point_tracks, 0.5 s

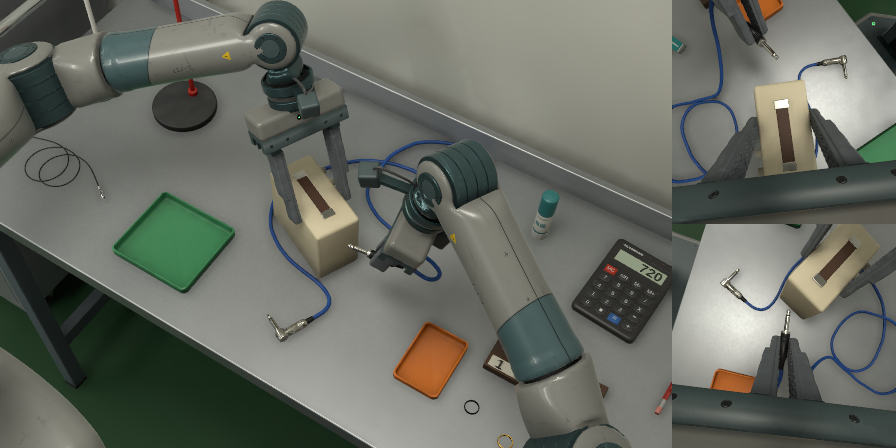R 64 43 1212, -26 36 89, 41 -80 44, 11. L -25 -32 1276, 20 80 57, -85 42 -30, 70. Camera 1134, 0 -58 -82
0: (412.9, 222.7, 1.104)
1: (378.1, 264.3, 1.205)
2: (387.2, 245.4, 1.219)
10: (299.3, 128.5, 1.208)
11: (290.2, 213.9, 1.263)
12: (344.5, 187.7, 1.290)

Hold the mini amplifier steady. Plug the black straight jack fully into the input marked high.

0: (438.5, 177.8, 1.122)
1: (402.7, 224.0, 1.221)
2: (402.5, 210.8, 1.230)
10: (299.4, 128.5, 1.208)
11: (293.3, 212.5, 1.264)
12: (341.6, 189.2, 1.288)
